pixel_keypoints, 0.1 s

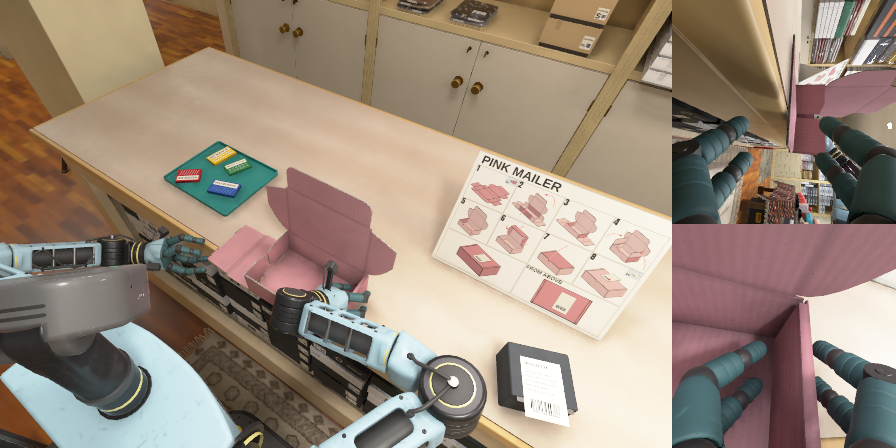R 40 174 860, 57 7 82, 80 18 -57, 38, tips 18 -23 131, 19 32 130, -19 29 130, -19 -28 129. L -363 85 976, 99 6 14, 14 -65 -75, 60, tips 19 38 131, 19 -38 131, -19 -38 131, -19 38 131. Base. Camera 1701, 2 -66 -75

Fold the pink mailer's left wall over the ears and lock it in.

R488612486504598492528612490t500493500i500501501m500502501r500498502 L317543500362531497366560503t500500500i500500500m500500500r500500500 B500500500
